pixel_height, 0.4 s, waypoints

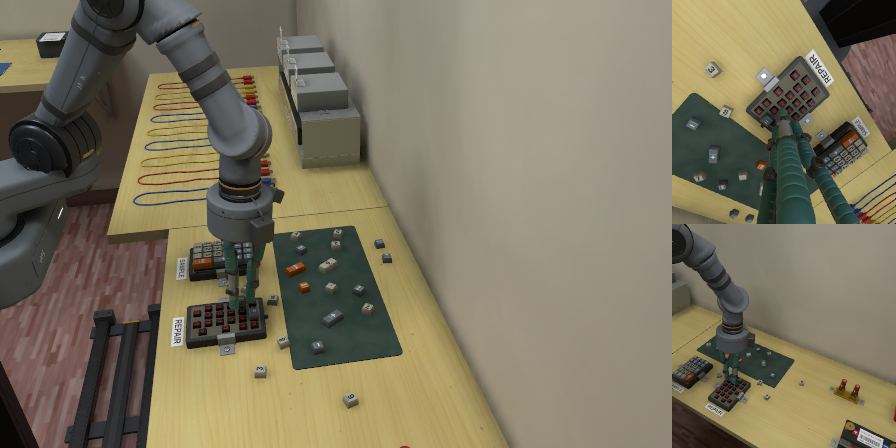R -169 635 764, -10 99 -2, -98 -10 -18, 20. Base. Camera 687, 0 54 84, 100 1 0

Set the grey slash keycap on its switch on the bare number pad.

R239296048500500500498 B500500500
